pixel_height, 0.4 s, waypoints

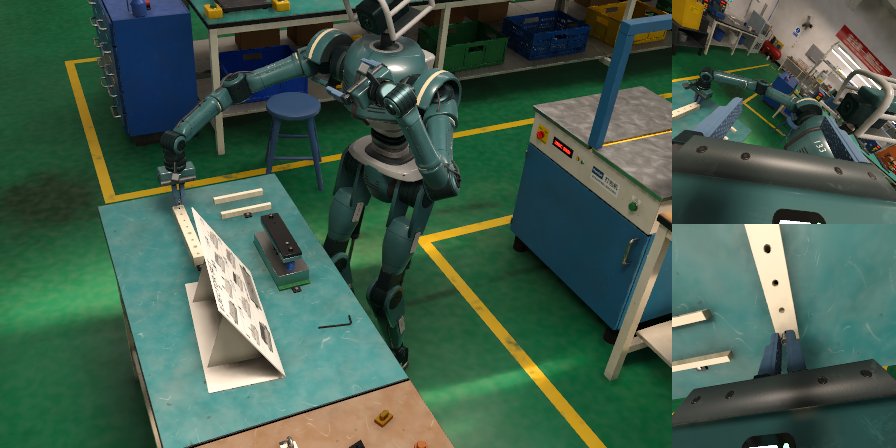R -456 1294 1896, 0 100 -1, -92 0 -40, 9. L 59 759 1685, -56 11 82, 72 -41 55, 110. Base. Camera 1367, 2 59 81, 100 -4 0

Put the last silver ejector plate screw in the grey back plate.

R205195122500448500491 L348076608 B500500500
